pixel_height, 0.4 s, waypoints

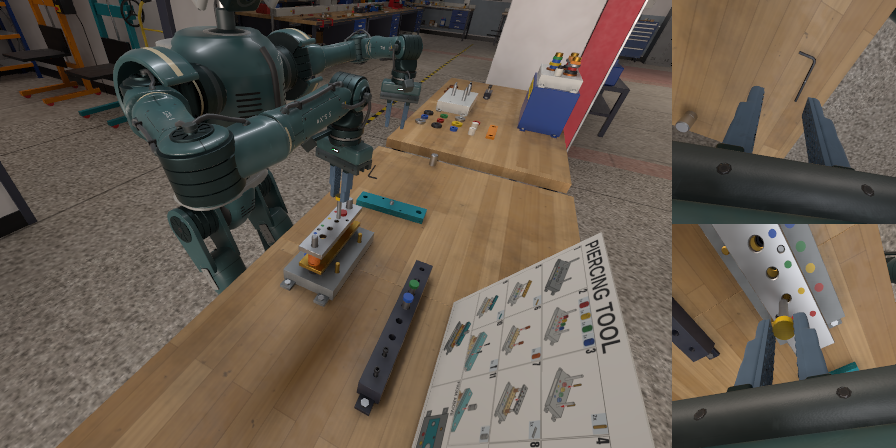R 31 369 593, 0 100 0, -73 0 68, 18. L 203 348 981, 0 100 0, -97 0 23, 35. Base. Camera 549, 4 61 79, 100 -6 0

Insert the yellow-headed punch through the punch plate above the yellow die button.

R338193177501500500491 L394123200 B500500500
